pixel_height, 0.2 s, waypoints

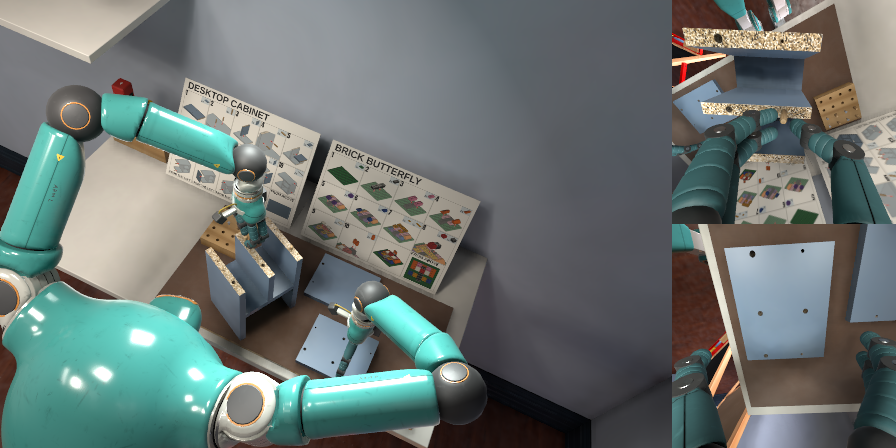R 203 1184 509, 0 100 0, 40 0 92, 126, tips 0 -87 138, 12 86 139, -12 86 139. L -63 1004 679, 1 100 -2, -62 2 79, 12, tips 0 15 145, 12 -15 147, -12 -14 146. Base. Camera 1284, 11 80 58, 99 -13 0

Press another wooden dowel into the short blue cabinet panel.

R353343100t500500500i500499500m500500500 L247231289500500500501t500501500i500500500m500500500 B500500500
